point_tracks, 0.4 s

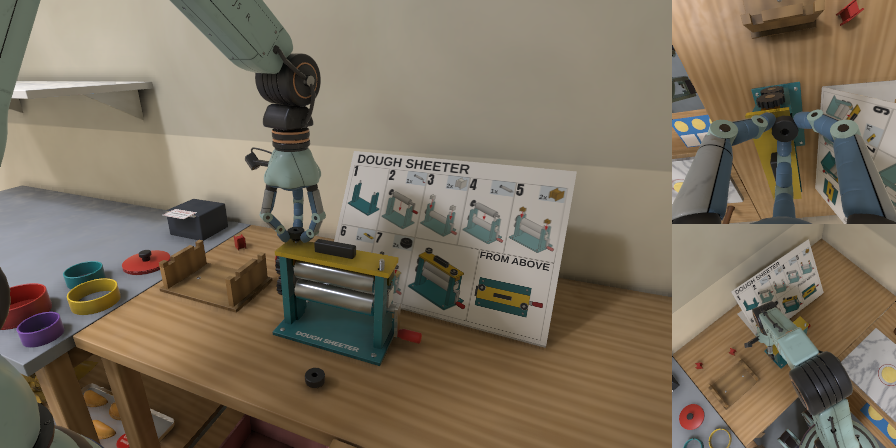R -71 14 683, 0 92 40, 88 -19 43, 24, tips 0 -19 146, 18 11 146, -17 10 146. Base. Camera 448, -2 -92 -39
0: (291.5, 164.2, 0.634)
1: (283.0, 233.4, 0.673)
2: (306.4, 228.4, 0.692)
3: (0.000, -0.019, 0.146)
4: (0.018, 0.011, 0.146)
5: (-0.017, 0.010, 0.146)
base: (0.000, 0.000, 0.000)

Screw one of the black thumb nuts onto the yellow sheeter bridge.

0: (291.3, 163.7, 0.635)
1: (287.4, 228.9, 0.689)
2: (302.3, 231.5, 0.679)
3: (0.001, -0.007, 0.140)
4: (0.001, 0.002, 0.137)
5: (0.001, 0.001, 0.137)
